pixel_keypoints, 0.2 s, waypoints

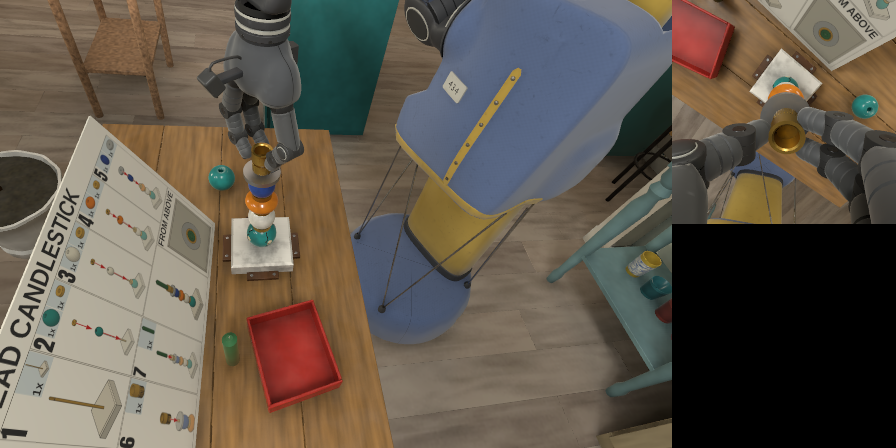R -108 -108 567, -15 60 79, -68 -64 35, 21, tips 0 -23 176, 15 21 178, -15 21 178. Camera 663, 16 -60 -79

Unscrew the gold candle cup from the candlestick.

R428279498435393508418384486t500513495i500490497m500490496
